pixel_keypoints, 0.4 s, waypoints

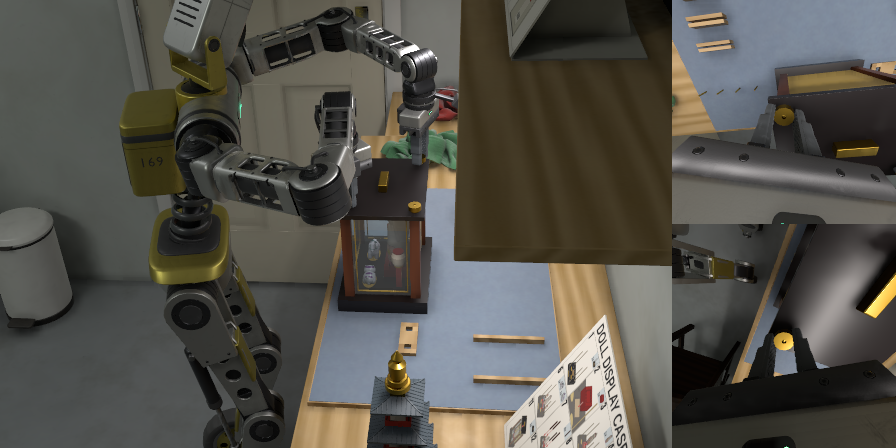R 17 -43 1768, 6 84 54, 86 -32 40, 23. L 182 -148 1914, 6 84 54, -45 51 -74, 25. Base. Camera 1186, -6 -84 -54

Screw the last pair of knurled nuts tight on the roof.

R504388499495475496519459502 L582322500578406496586387503 B500500500
